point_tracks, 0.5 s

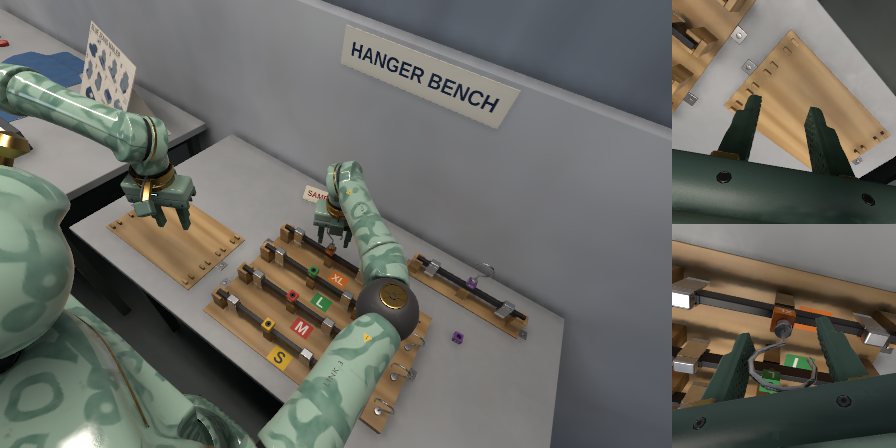R -6 42 793, -13 63 76, 98 18 2, 56. L -348 -5 652, -14 64 76, -99 -12 -8, 40. Base. Camera 751, 14 -63 -76
0: (339.0, 208.5, 0.701)
1: (318.2, 236.6, 0.792)
2: (346.8, 241.8, 0.794)
10: (155.4, 179.0, 0.561)
11: (158.2, 219.0, 0.650)
12: (187.2, 222.5, 0.655)
base: (0.000, 0.000, 0.000)

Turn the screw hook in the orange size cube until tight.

0: (339.0, 208.7, 0.702)
1: (328.8, 238.4, 0.794)
2: (336.2, 240.6, 0.793)
10: (155.4, 179.0, 0.561)
11: (158.3, 219.0, 0.650)
12: (187.2, 222.5, 0.655)
